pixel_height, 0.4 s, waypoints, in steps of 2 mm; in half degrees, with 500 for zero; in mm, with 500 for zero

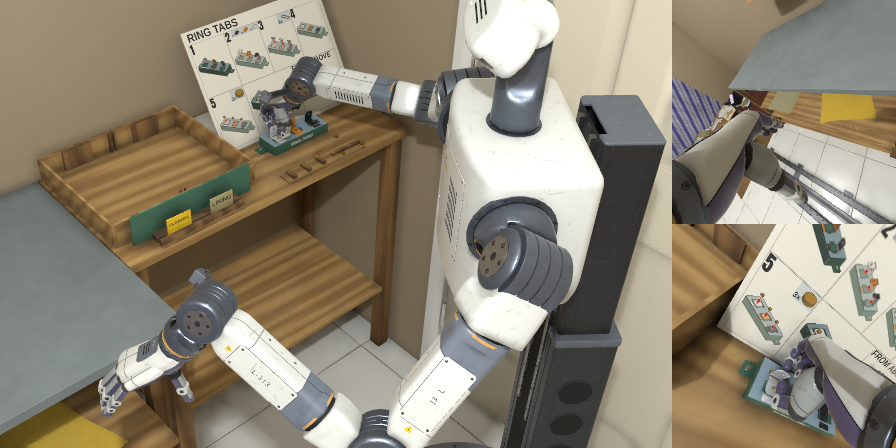R -128 1169 1823, 0 100 0, -63 0 78, 8, tips 17 29 106, 19 61 108, 6 45 65, -10 41 58, -22 41 53. L -273 1067 904, 0 100 0, 100 0 5, 96, tips 15 12 123, 21 -106 124, 4 -106 125, -13 -107 122, -28 -104 102. Camera 1978, 1 62 78, 100 -2 0

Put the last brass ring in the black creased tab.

R275132405500500500515t499492500i498512500m500499509r500499506l500499504
